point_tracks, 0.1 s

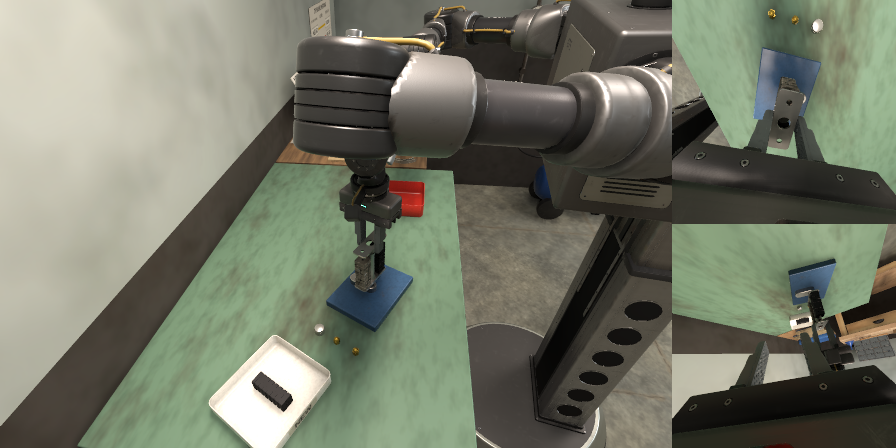R 107 -163 850, -41 91 -7, 80 33 -50, 45. L 69 38 721, 6 78 62, -80 -33 50, 31. Camera 640, -7 -78 -62
0: (399.4, 111.1, 0.858)
1: (367.9, 152.3, 0.866)
2: (391.4, 158.6, 0.834)
10: (368.9, 192.1, 0.647)
11: (358.8, 237.0, 0.734)
12: (379.7, 245.9, 0.708)

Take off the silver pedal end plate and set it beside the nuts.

0: (399.6, 111.0, 0.858)
1: (368.1, 152.3, 0.866)
2: (391.6, 158.5, 0.833)
10: (370.4, 191.4, 0.616)
11: (366.2, 241.3, 0.694)
12: (374.9, 245.0, 0.684)
